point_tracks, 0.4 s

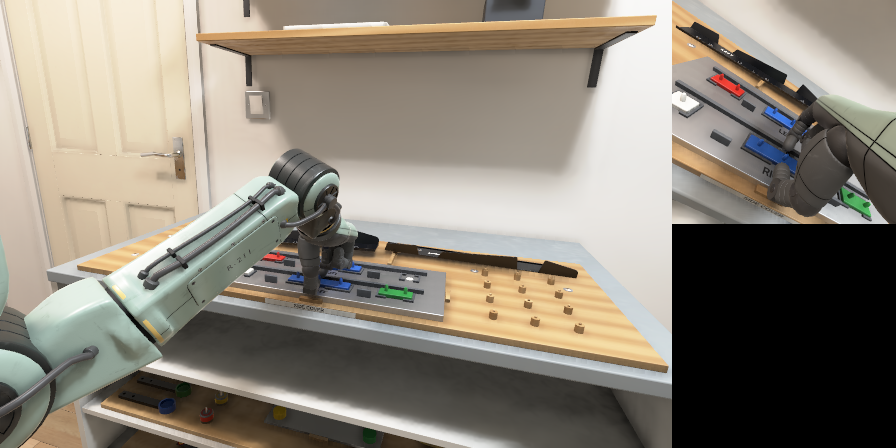R -27 105 675, -4 90 44, 32 -40 86, 10, tips 23 35 129, 24 76 131, 8 53 78, -14 51 68. Base. Camera 312, 3 -96 -27
0: (321.1, 221.3, 0.622)
1: (316.5, 286.8, 0.662)
2: (322.6, 277.6, 0.688)
3: (0.023, 0.035, 0.129)
4: (0.024, 0.076, 0.131)
5: (0.008, 0.053, 0.078)
6: (-0.014, 0.051, 0.068)
base: (0.000, 0.000, 0.000)

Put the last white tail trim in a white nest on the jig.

0: (321.1, 220.1, 0.622)
1: (316.3, 286.1, 0.660)
2: (322.9, 276.1, 0.689)
3: (0.023, 0.033, 0.129)
4: (0.024, 0.078, 0.131)
5: (0.008, 0.053, 0.088)
6: (-0.014, 0.048, 0.078)
